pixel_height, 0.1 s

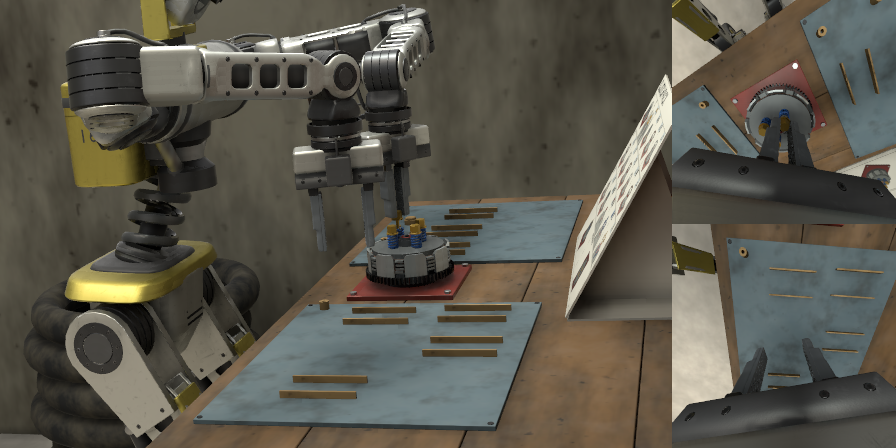R -21 334 1392, 0 100 0, 100 0 1, 50. L 56 360 1665, 0 100 0, 85 0 52, 12. Base. Camera 471, -2 22 98, 99 10 0

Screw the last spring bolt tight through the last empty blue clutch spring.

R345238137 L396210107500500500496
